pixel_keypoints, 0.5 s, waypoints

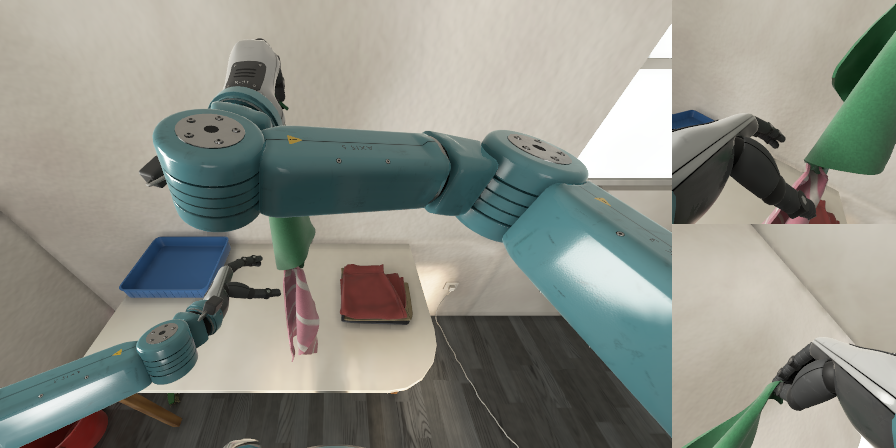R -90 -176 359, 5 -18 98, 3 -98 -18, 0, tips 15 46 121, 22 55 126, 6 54 124. L -160 117 570, 75 -2 66, 56 56 -61, 90, tips 15 6 124, 21 -100 125, 4 -99 125. Base. Head 0 42. Camera 1012, 0 -74 -67

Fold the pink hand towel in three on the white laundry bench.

R409259481437328488435305488t506529482i498475486m499490494 L370566559430605494428547515t500500500i500500500m500500500 B500500500
